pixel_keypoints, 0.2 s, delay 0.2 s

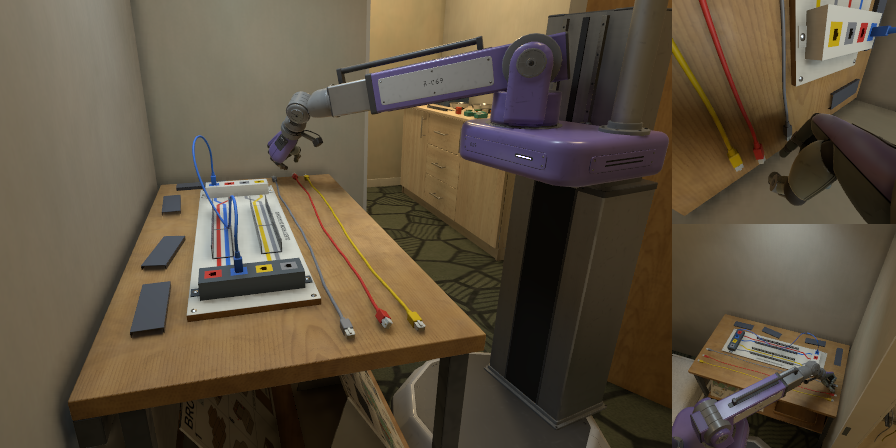R -141 -188 1389, 17 23 96, -81 59 0, 9, tips 15 28 122, 15 68 123, 7 35 82, -8 31 76, -18 31 68. Base. Camera 349, 0 -94 -35

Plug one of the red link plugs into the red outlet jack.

R451381503460406504449412500t500500500i500500500m500501505r500500502l500501502 B500500500
